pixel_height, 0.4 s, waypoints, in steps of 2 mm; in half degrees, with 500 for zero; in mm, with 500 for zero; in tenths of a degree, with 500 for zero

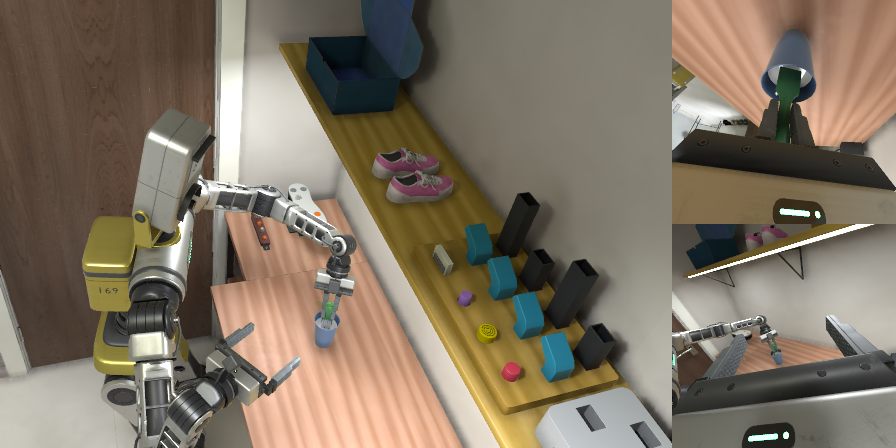R 12 1014 760, 62 7 78, 79 -2 -62, 110. L 172 1409 1187, -8 86 -49, 99 0 -16, 17. Base. Camera 2315, 9 66 74, 99 -14 0

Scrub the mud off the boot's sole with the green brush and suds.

R270345650 L329306469500500500483
